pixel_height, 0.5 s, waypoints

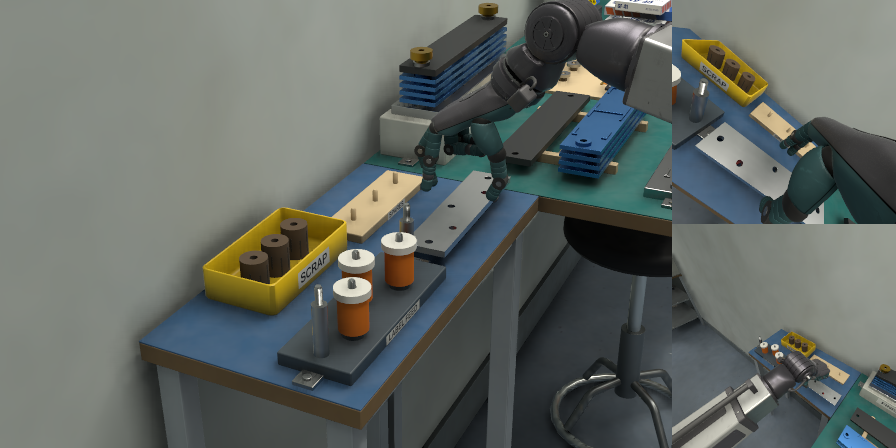R 133 517 1110, 0 100 0, -88 0 48, 68, tips 15 6 122, 24 89 123, 6 89 123, -8 32 78, -18 32 71. Base. Camera 575, -2 45 89, 100 4 0

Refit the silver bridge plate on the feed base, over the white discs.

R460193043501500500500t500500500i500500500m500500500r500500500l500500500 B500500500
